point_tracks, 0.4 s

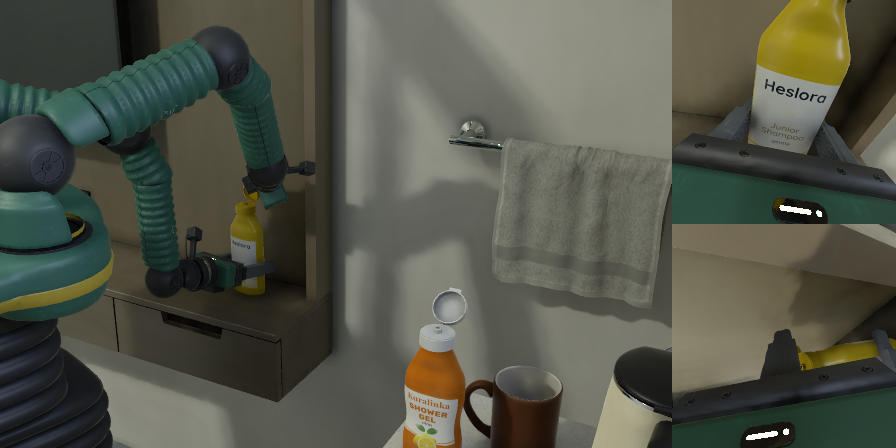R -147 -78 1780, -10 9 99, 38 92 -5, 0. L -179 83 1846, 58 -9 81, 81 21 -55, 77. Base. Camera 1540, 0 -93 -36
0: (265.2, 177.2, 1.661)
1: (262.6, 181.1, 1.781)
2: (266.2, 189.9, 1.780)
10: (213.9, 268.8, 1.749)
11: (269.3, 266.7, 1.820)
12: (235.6, 256.3, 1.873)
base: (0.000, 0.000, 0.000)

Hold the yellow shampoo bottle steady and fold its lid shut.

0: (246.3, 180.6, 1.643)
1: (244.7, 184.1, 1.763)
2: (248.3, 193.2, 1.762)
10: (213.8, 268.6, 1.748)
11: (268.3, 266.2, 1.821)
12: (236.3, 256.3, 1.871)
